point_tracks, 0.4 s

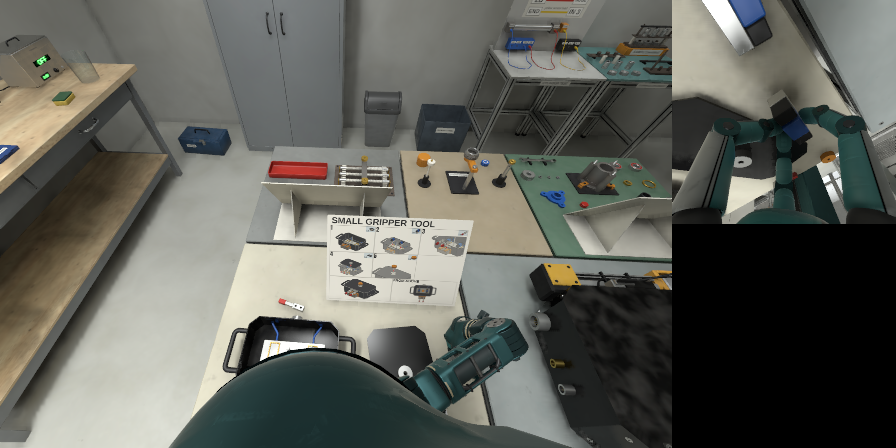R 326 376 762, -1 80 60, 24 58 -78, 13, tips 0 -9 145, 24 14 151, -7 4 145. Base. Head -12 52. Camera 889, 0 -62 -79
0: (466.8, 336.3, 0.690)
1: (450.6, 354.9, 0.775)
2: (457.6, 366.7, 0.749)
3: (0.000, -0.009, 0.145)
4: (0.024, 0.014, 0.151)
5: (-0.007, 0.004, 0.145)
base: (0.000, 0.000, 0.000)
head: (-0.210, 0.907)

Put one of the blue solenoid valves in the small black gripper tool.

0: (428.2, 328.9, 0.694)
1: (430.1, 354.5, 0.761)
2: (434.6, 360.6, 0.744)
3: (0.000, 0.003, 0.137)
4: (-0.014, -0.008, 0.125)
5: (0.011, -0.007, 0.129)
head: (-0.213, 0.909)
